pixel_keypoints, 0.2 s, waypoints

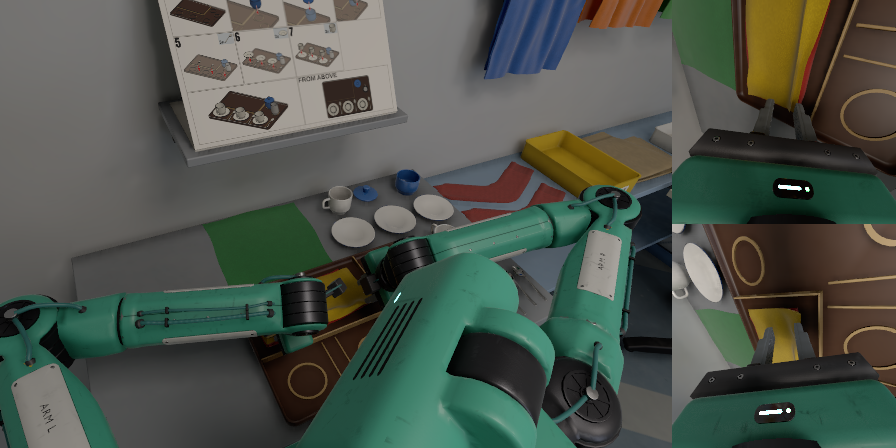R 65 138 945, -30 35 89, 37 90 -23, 29. L -113 196 861, -31 35 88, 37 90 -23, 30. Base. Camera 774, 8 -75 -65

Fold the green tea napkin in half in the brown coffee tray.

R552560491525569491535602490 L452619490443658489435621491 B500500500
